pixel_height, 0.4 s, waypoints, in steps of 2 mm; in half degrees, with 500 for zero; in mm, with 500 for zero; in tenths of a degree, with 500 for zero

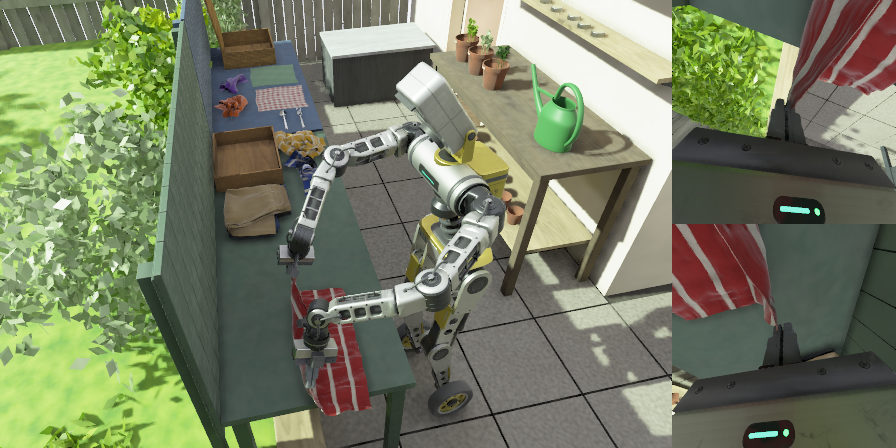R -185 1162 1085, -28 93 23, -95 -24 -20, 2. L -101 1162 676, -15 91 -38, 95 24 20, 2. Base. Camera 2112, -2 66 75, 100 3 0

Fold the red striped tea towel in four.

R299269472501503505498 L320381473501502505498
